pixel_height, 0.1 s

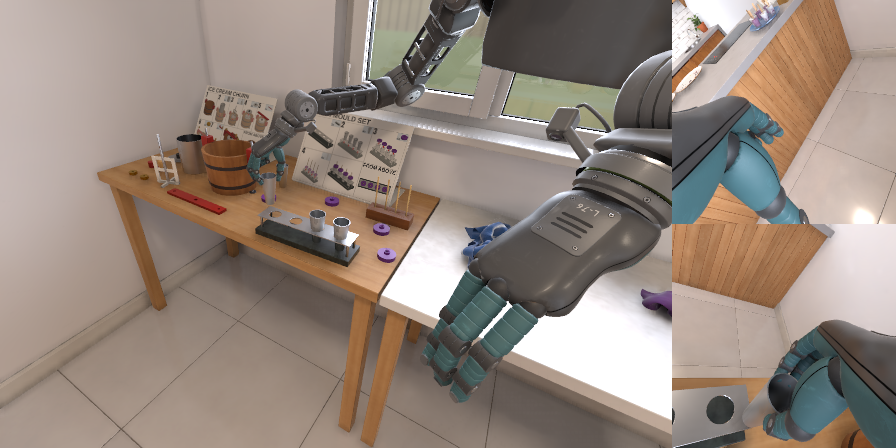R -173 397 849, -1 100 0, -90 -1 -44, 37, tips 16 20 125, 24 71 126, 7 72 125, -10 42 58. L 147 225 184, 0 100 0, 89 0 46, 96, tips 15 12 123, 21 -106 124, 4 -106 125, -13 -107 122. Base. Camera 562, 3 54 84, 100 -6 0

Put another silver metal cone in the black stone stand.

R280181170500500500485t500504499i500497499m500498499r500500501 L486333337 B500500500
